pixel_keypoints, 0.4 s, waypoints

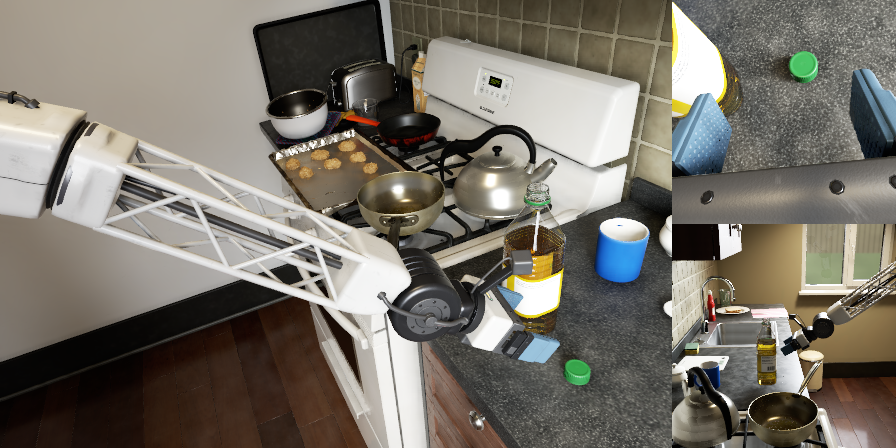R 272 145 689, 89 29 34, 16 50 -85, 88. Camera 1556, -15 -84 -52

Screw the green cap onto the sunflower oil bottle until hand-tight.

R673600491692633511729707520
